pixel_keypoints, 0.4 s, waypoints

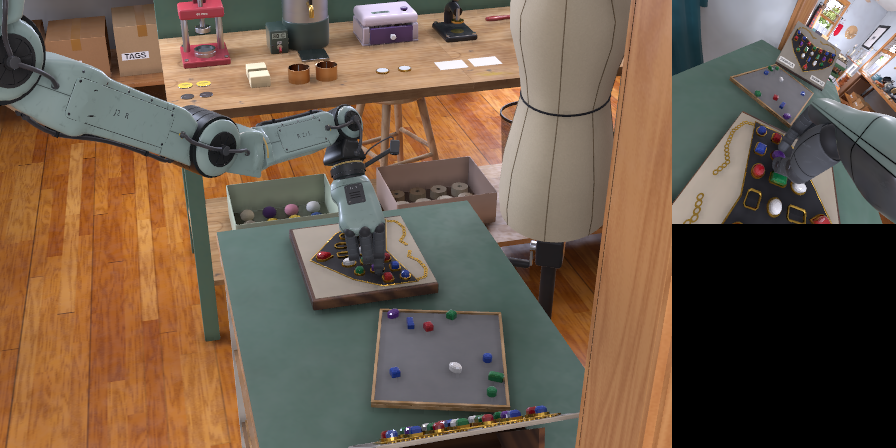R 74 71 1786, 16 86 48, 10 47 -88, 3, tips 19 40 148, 21 72 150, 8 53 84, -13 49 75. Camera 993, -3 -87 -49

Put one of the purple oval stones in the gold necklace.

R529462496538539498539552495t500495500i499505500m500500500r500500501
